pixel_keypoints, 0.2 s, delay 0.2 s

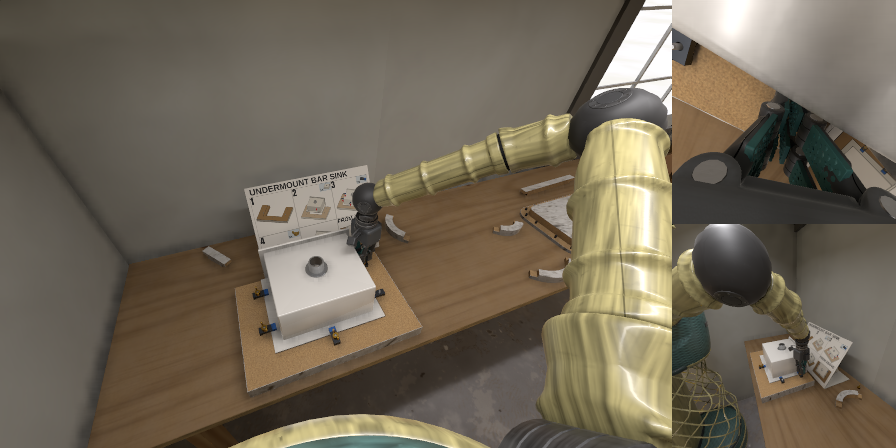R 89 106 921, 1 75 66, -58 -53 62, 3. Base. Head -19 41. Camera 1609, 0 -75 -66

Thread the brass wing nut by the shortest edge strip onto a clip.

R529507501526551503526545499
